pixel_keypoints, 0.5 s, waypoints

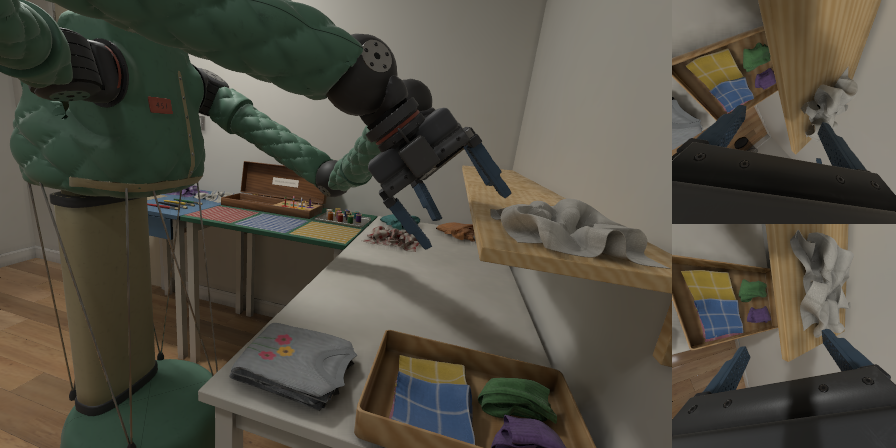R 156 -12 448, 62 77 15, 77 -57 -27, 101. L 208 -45 599, 34 87 -35, 56 -49 -67, 101. Base. Camera 1213, 8 -96 -25

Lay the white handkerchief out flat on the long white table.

R582418482598572488682480507 L601407498663460482606519498 B500500500
